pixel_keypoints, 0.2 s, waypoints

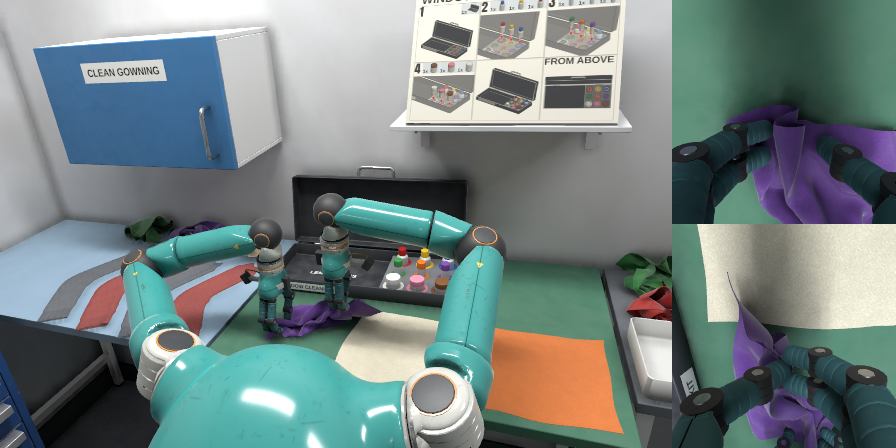R 14 176 1096, 10 86 49, -33 50 -80, 0, tips 0 -4 142, 12 7 145, -12 6 144. L -133 236 1151, 9 91 40, 42 -40 82, 34, tips 0 34 145, 12 -16 146, -12 -17 146. Base. Camera 698, -8 -91 -42

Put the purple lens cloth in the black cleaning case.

R500549500506611500504619500t500513493i500488495m500491496 L436583500451637506434663492t500504501i500481501m500482501 B500500500
